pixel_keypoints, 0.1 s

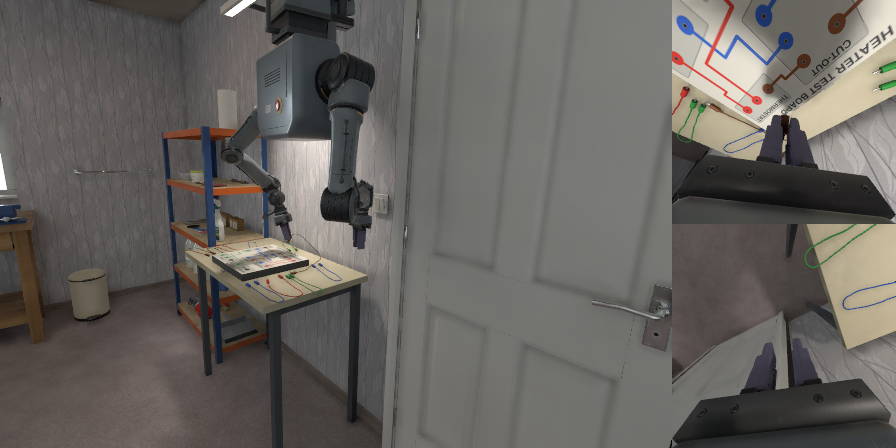R 89 82 1314, -2 98 20, -41 -19 89, 25. L -248 69 1744, 26 96 11, 28 -18 94, 11. Base. Camera 1355, 2 -98 -20

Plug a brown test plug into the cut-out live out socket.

R523485500 L438487503449517501448518509 B500500500
